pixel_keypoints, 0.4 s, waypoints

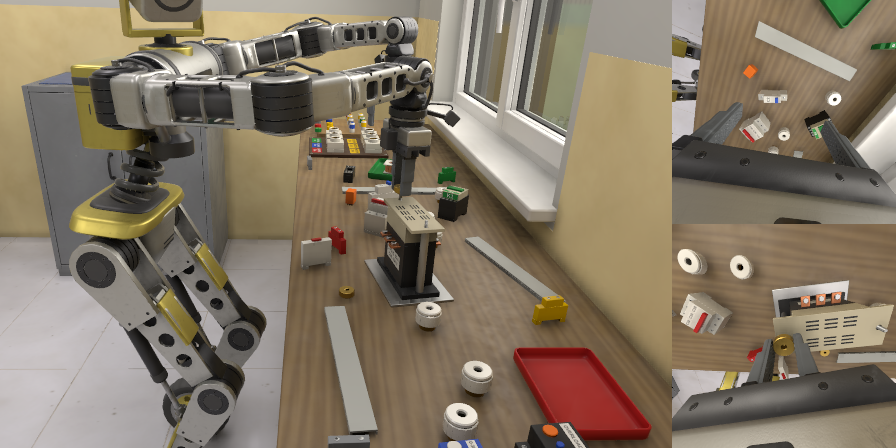R 126 -72 1034, -3 92 39, 32 38 -87, 27. L 145 -256 1326, -3 92 39, 98 -6 21, 110. Base. Camera 502, 3 -92 -39

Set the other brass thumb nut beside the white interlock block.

R565337487558428477561434498 B500500500
